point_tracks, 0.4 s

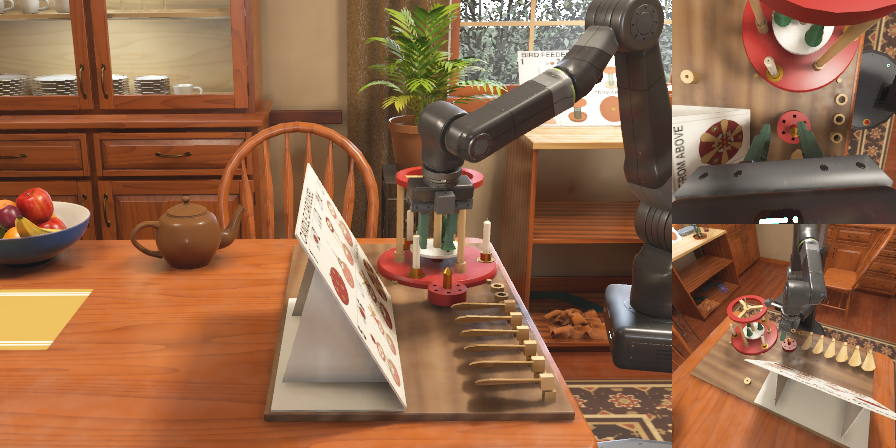R 184 30 1544, -1 88 48, 99 -5 12, 38. Base. Camera 1382, -1 -96 -29
0: (439.8, 180.5, 1.487)
1: (419.8, 240.4, 1.540)
2: (450.4, 238.7, 1.547)
base: (0.000, 0.000, 0.000)

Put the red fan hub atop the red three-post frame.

0: (449.1, 193.2, 1.500)
1: (433.9, 259.3, 1.522)
2: (459.5, 254.0, 1.549)
